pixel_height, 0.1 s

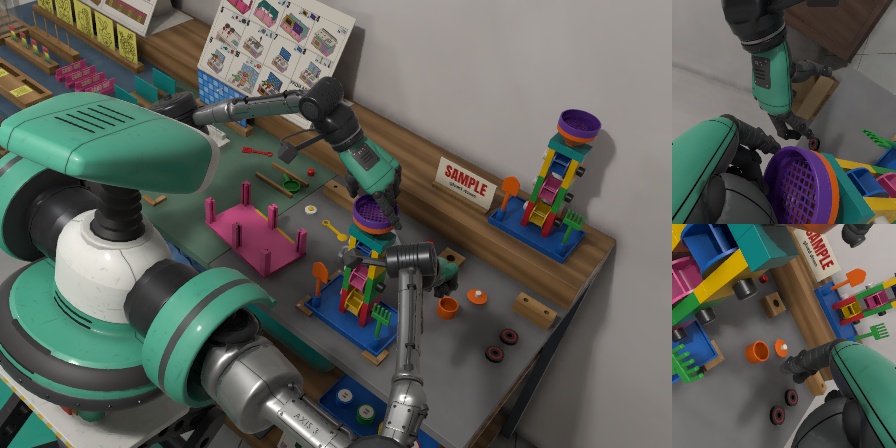R 249 889 773, 24 96 -11, 33 2 94, 94, tips 15 -8 124, 24 101 126, 6 101 125, -10 40 66, -22 39 59. L 147 779 899, 26 94 23, -69 1 73, 66, tips 15 8 124, 15 -102 125, 6 -43 74, -10 -41 65, -21 -39 59. Base. Camera 1079, 7 67 73, 99 -10 0

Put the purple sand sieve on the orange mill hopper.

R425305190500500500499i500500500m500500500r500500500l500500500 L372195323500497500501t500500501i501500500m500500500r500501500l500500500 B500500500
